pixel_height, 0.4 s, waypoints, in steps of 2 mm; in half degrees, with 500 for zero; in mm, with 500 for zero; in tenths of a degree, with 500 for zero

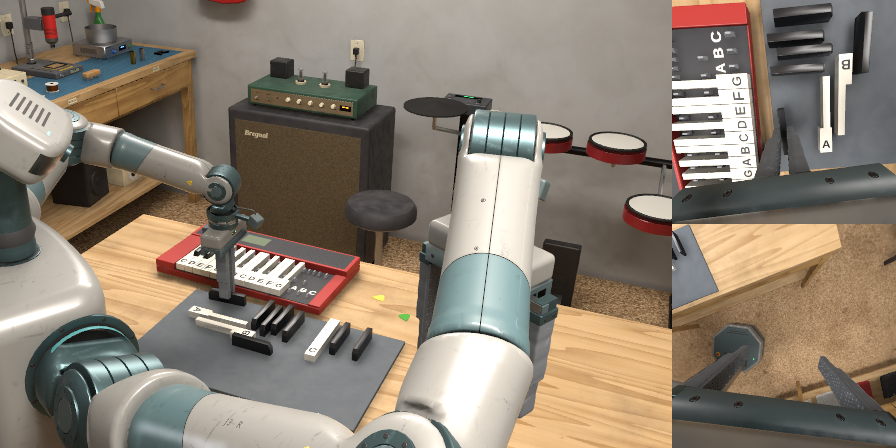R 162 504 673, 0 100 0, 63 0 -78, 128. L -225 878 1449, 0 100 0, -33 1 -94, 11. Base. Camera 1776, 1 44 90, 100 -2 0

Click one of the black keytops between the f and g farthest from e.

R472369636 L225272470500496500489 B500500500
